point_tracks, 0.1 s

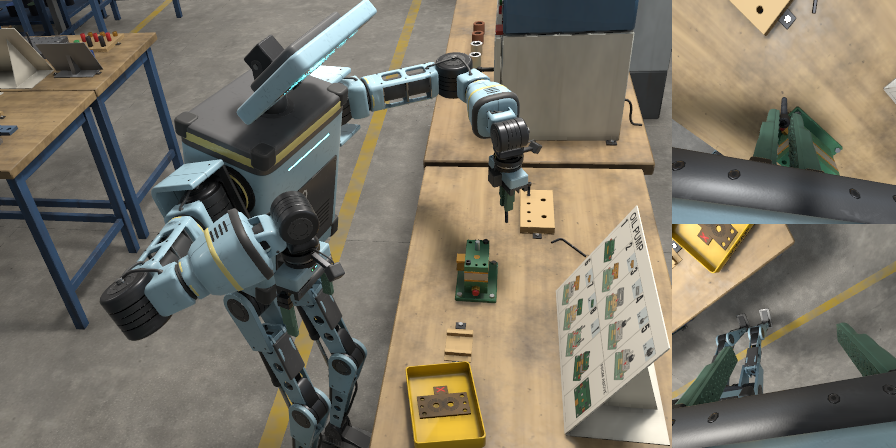R -47 156 1285, 11 80 59, -52 55 -65, 110. L 426 -51 1735, 13 74 66, 31 60 -74, 12. Base. Camera 1196, -11 -80 -59
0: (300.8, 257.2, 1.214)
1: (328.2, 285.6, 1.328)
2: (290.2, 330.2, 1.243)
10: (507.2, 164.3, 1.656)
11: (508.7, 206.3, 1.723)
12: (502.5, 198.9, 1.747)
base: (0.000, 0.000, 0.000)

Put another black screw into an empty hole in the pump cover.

0: (300.8, 257.0, 1.214)
1: (328.2, 285.4, 1.328)
2: (290.2, 330.0, 1.243)
10: (500.4, 169.0, 1.619)
11: (502.2, 211.1, 1.687)
12: (496.2, 207.4, 1.701)
